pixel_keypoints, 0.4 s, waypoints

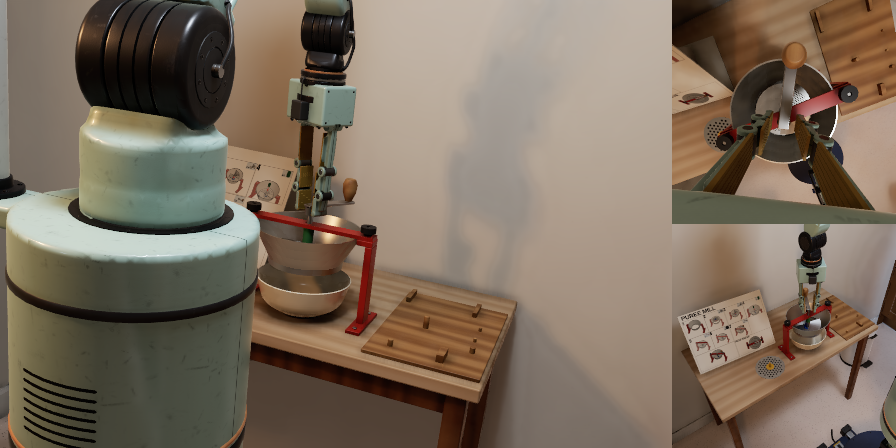R -50 -47 1536, -10 95 28, 63 28 -73, 42. Camera 623, 11 -95 -28

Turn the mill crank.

R480378500472461491478466510
